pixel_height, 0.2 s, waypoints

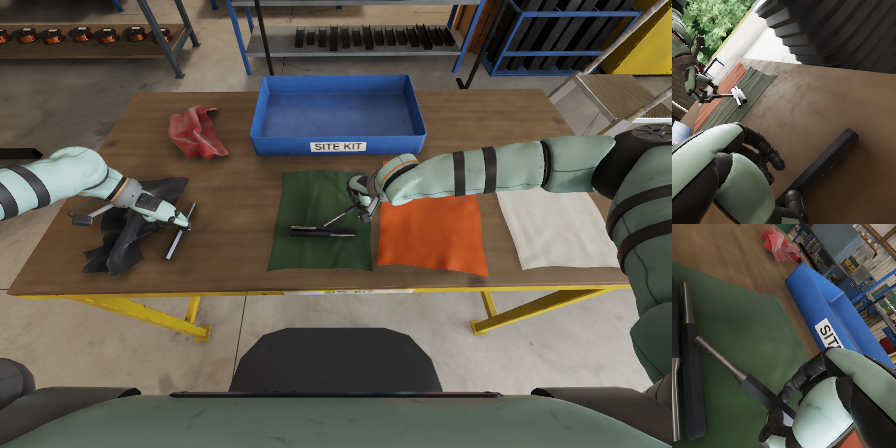R 54 521 370, 1 100 0, -55 1 83, 4, tips 16 26 91, 15 47 92, 6 38 53. L -381 540 310, 0 100 0, -99 0 11, 14, tips 14 -20 91, 15 -58 91, 5 -36 62. Base. Head 0 55. Camera 557, 0 86 52, 100 0 0

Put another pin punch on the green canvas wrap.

R354206038500518499496t501508497i501494496m500500500 L177228017500500500499i500500500m500500500 B500500500
